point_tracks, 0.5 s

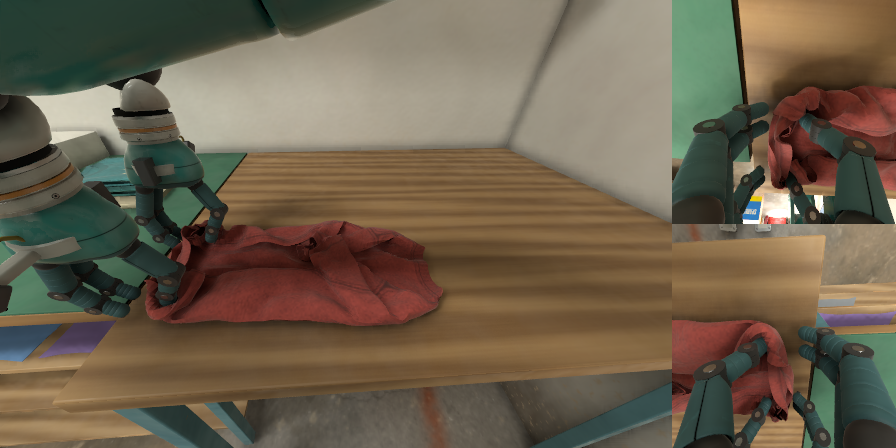R -230 88 269, -1 75 66, -100 4 -6, 32, tips 0 -25 145, 12 24 146, -12 24 147. L -229 18 360, 0 85 53, 100 -4 7, 34, tips 0 26 145, 12 -24 147, -12 -25 147. Base. Head 0 36. Camera 254, 0 -81 -58
0: (63.6, 220.7, 0.189)
1: (165.8, 294.9, 0.270)
2: (120.7, 297.6, 0.267)
3: (0.000, -0.025, 0.145)
4: (0.012, 0.024, 0.146)
5: (-0.012, 0.024, 0.147)
10: (161.9, 159.7, 0.296)
11: (209.7, 233.4, 0.362)
12: (175.0, 234.8, 0.358)
13: (0.000, 0.026, 0.145)
14: (0.012, -0.024, 0.147)
15: (-0.012, -0.025, 0.147)
base: (0.000, 0.000, 0.000)
head: (0.000, 0.621)

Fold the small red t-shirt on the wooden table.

0: (64.0, 220.9, 0.189)
1: (165.4, 295.0, 0.270)
2: (121.6, 297.6, 0.268)
3: (0.000, -0.024, 0.145)
4: (0.012, 0.023, 0.146)
5: (-0.012, 0.024, 0.146)
10: (162.3, 159.9, 0.297)
11: (203.8, 233.7, 0.362)
12: (181.4, 234.5, 0.360)
13: (0.000, 0.016, 0.142)
14: (0.012, -0.016, 0.145)
15: (-0.012, -0.015, 0.145)
head: (0.001, 0.621)
